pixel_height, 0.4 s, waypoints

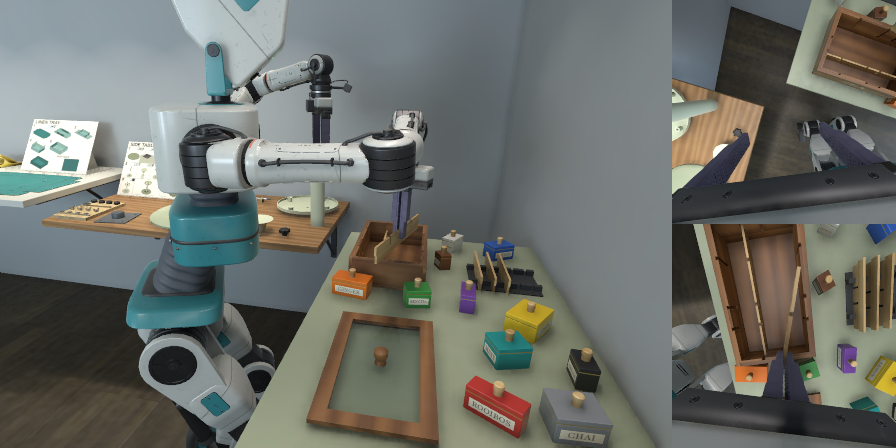R 160 339 942, 0 100 0, 88 0 -48, 4. L -46 204 1334, 0 100 0, 23 0 -97, 128. Camera 480, 1 32 95, 100 -2 0

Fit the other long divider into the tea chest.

R398222124501468500496 L320150276500500500500
